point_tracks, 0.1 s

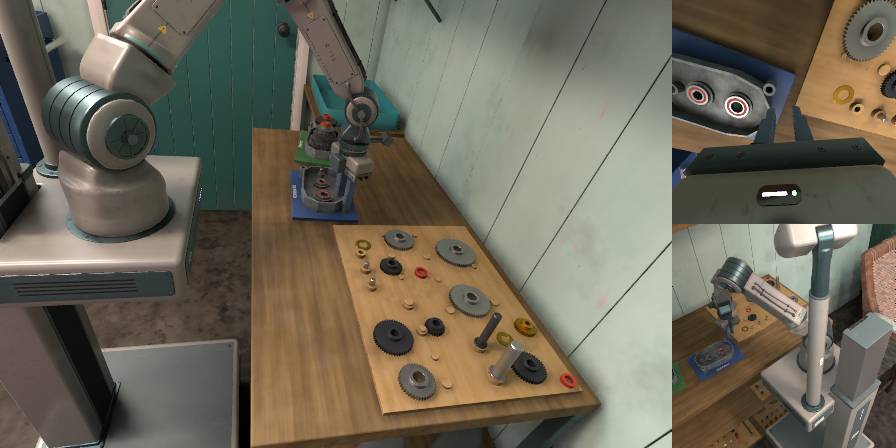R 20 -70 908, -15 79 60, 52 58 -63, 23. Base. Camera 1341, 15 -79 -59
0: (351.7, 150.6, 0.837)
1: (338.4, 190.1, 0.922)
2: (347.7, 199.4, 0.895)
base: (0.000, 0.000, 0.000)

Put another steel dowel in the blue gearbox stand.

0: (359.0, 163.1, 0.800)
1: (345.8, 203.2, 0.886)
2: (353.5, 213.6, 0.856)
